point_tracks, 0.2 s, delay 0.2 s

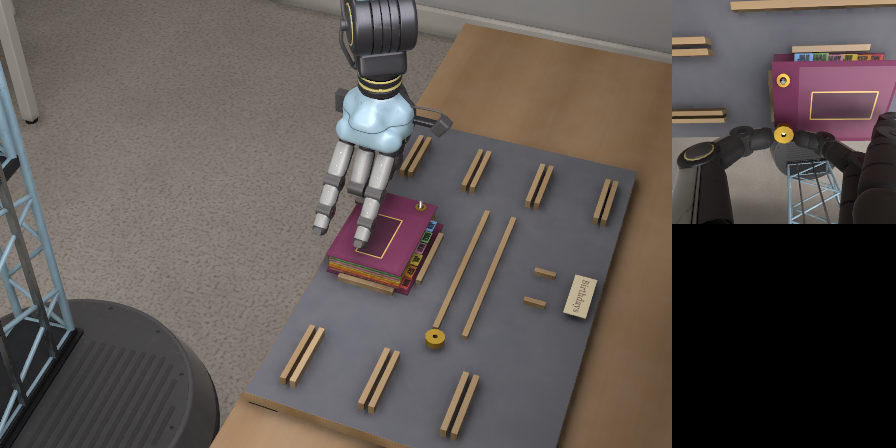R 62 -54 1440, 2 73 68, -45 61 -65, 23, tips 0 -24 158, 30 122 160, 0 22 160, -30 125 157. Camera 1002, -1 -74 -67
0: (378.4, 119.6, 1.359)
1: (383.7, 177.1, 1.454)
2: (371.1, 194.5, 1.426)
3: (0.000, -0.024, 0.158)
4: (0.030, 0.122, 0.160)
5: (0.000, 0.022, 0.160)
6: (-0.030, 0.125, 0.157)

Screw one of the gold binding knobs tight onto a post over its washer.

0: (379.5, 120.1, 1.358)
1: (374.1, 176.8, 1.455)
2: (382.8, 195.6, 1.424)
4: (0.030, 0.126, 0.156)
6: (-0.030, 0.125, 0.158)
